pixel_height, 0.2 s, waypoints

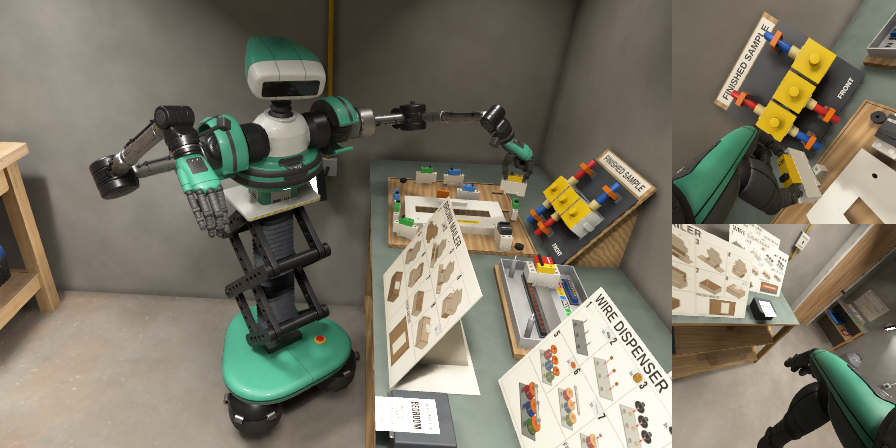R -253 516 932, 0 100 0, 60 0 -80, 96, tips 15 -12 123, 21 106 124, 4 106 125, -13 107 122, -28 104 102. L 603 641 1481, 7 97 21, -95 0 31, 25, tips 15 -20 124, 15 -74 125, 7 -45 63, -10 -43 56, -22 -41 51. Base. Camera 826, 1 49 87, 100 -3 0

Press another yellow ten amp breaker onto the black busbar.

R211217310500500500500 L518181186501470500485t501483496i503517496m500500500r500500500l501501501 B500500500
